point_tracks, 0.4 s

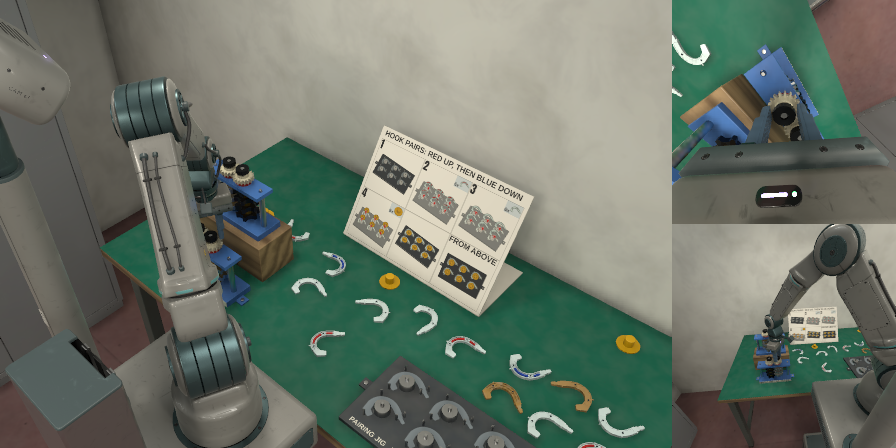R -283 25 1480, 1 75 66, -93 24 -26, 35. Base. Camera 1971, -1 -75 -66
0: (201.9, 192.5, 1.402)
1: (221.6, 231.2, 1.488)
2: (197.7, 237.2, 1.473)
base: (0.000, 0.000, 0.000)

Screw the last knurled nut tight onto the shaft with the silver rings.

0: (201.8, 192.3, 1.402)
1: (213.6, 226.2, 1.500)
2: (205.3, 242.1, 1.460)
